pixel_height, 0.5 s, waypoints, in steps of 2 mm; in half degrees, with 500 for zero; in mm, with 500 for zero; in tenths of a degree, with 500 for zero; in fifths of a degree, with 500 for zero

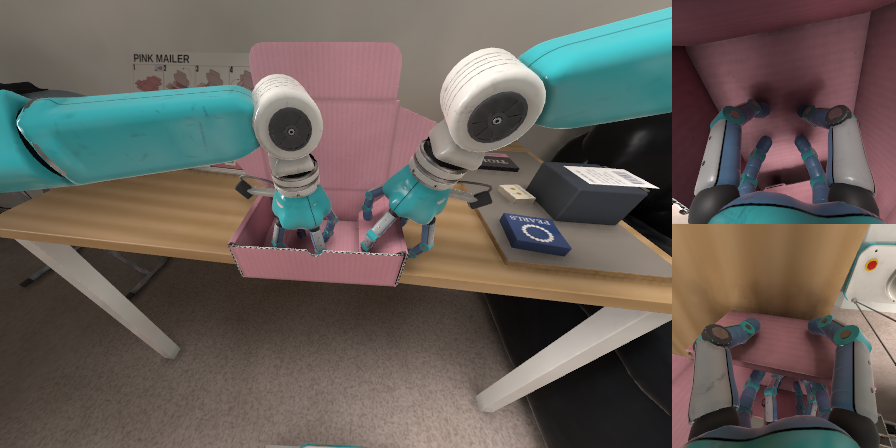R 84 247 275, -24 95 22, -72 -3 -69, 79, tips 0 -42 124, 42 0 124, 0 50 123, -41 0 123. L -47 277 278, 3 99 11, -52 -8 85, 44, tips 0 28 123, 29 0 124, 0 -29 124, -27 0 123. Base. Head 2 40. Camera 1035, 0 64 77, 100 0 0

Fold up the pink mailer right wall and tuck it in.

R382234390495504484437t500530491i460500485m500458489r539500485 L307248374501500500505t500500500i506500502m500495502r500500500 B501500500
